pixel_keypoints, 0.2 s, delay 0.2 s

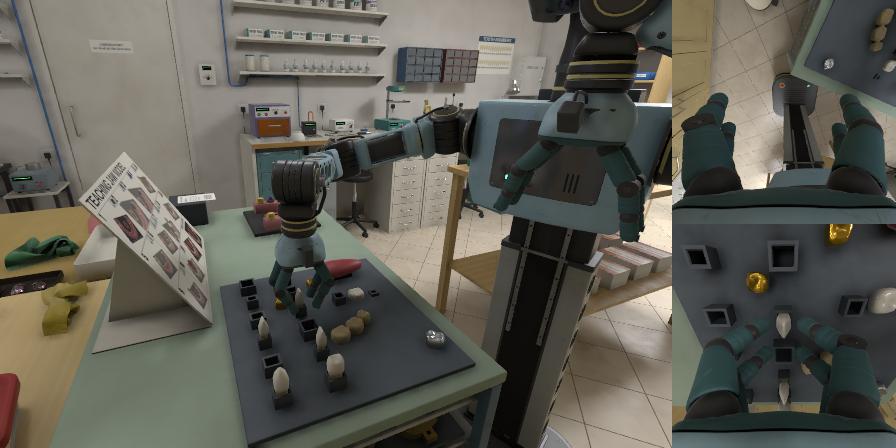R -62 137 631, 0 93 38, 92 -14 35, 26, tips 18 -21 131, 19 21 131, -19 21 131, -19 -21 131. L 275 -16 416, 0 93 37, -69 -27 67, 112, tips 19 66 131, 19 -66 131, -19 -66 131, -19 66 131. Base. Camera 418, 0 -93 -37

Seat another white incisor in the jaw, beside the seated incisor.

R463525504455617505476609502t500503500i500497500m500498500r500502500 L753322500670460500794500500 B500500500
